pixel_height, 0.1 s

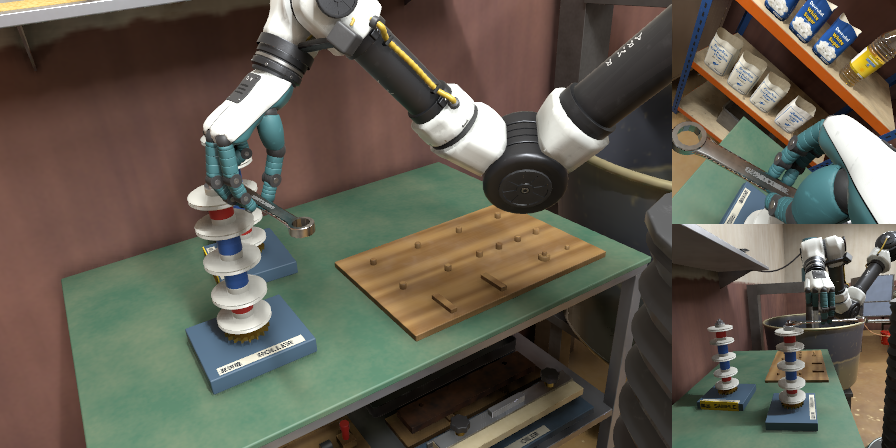R -121 258 594, -1 100 -2, -83 -2 -55, 12, tips 15 31 124, 24 58 126, 6 59 125, -10 43 56, -22 42 51. Base. Camera 544, -5 46 89, 99 10 0

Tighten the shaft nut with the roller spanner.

R251193286500498500488t503525491i497484493m500491496r500500500l500500500 B500500500
